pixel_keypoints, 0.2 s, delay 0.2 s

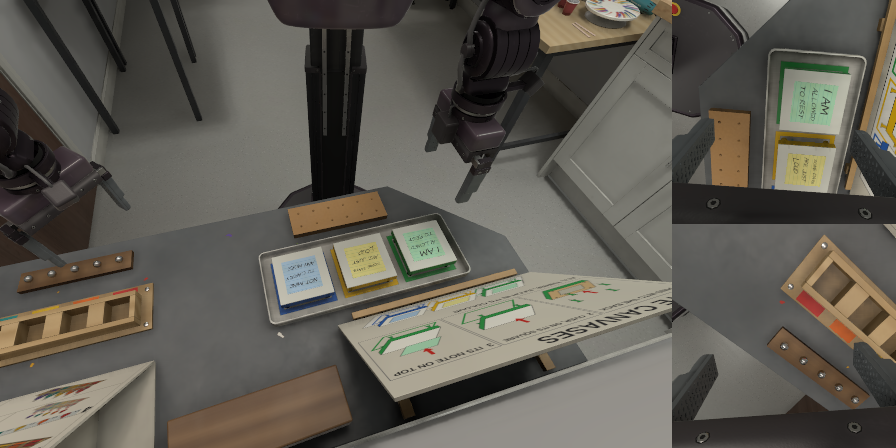R -382 8 524, -2 56 83, -49 71 -50, 110. L 188 -93 571, -2 56 83, 27 80 -54, 110. Base. Camera 1415, 2 -56 -83

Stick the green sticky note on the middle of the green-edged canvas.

done
